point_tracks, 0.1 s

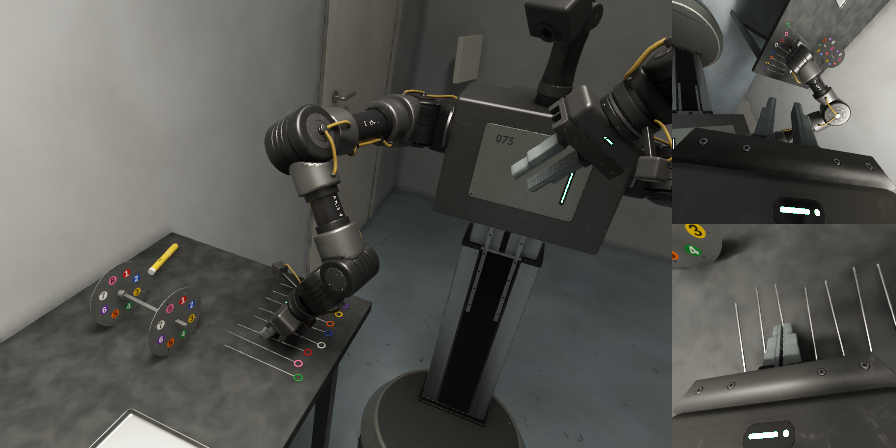R -143 226 1002, -60 53 59, 41 -43 80, 2. L 259 -65 642, -58 46 67, -79 -51 -33, 22. Camera 1576, 9 -86 -50
0: (299.0, 306.0, 0.930)
1: (264.3, 333.8, 0.993)
2: (269.7, 327.4, 1.010)
10: (614.8, 120.3, 0.561)
11: (517.4, 165.8, 0.634)
12: (538.1, 182.8, 0.649)

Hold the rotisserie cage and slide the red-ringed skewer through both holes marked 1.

0: (298.8, 306.3, 0.931)
1: (264.4, 333.7, 0.995)
2: (269.4, 327.8, 1.011)
10: (614.1, 120.1, 0.561)
11: (516.8, 165.7, 0.635)
12: (537.6, 182.7, 0.649)
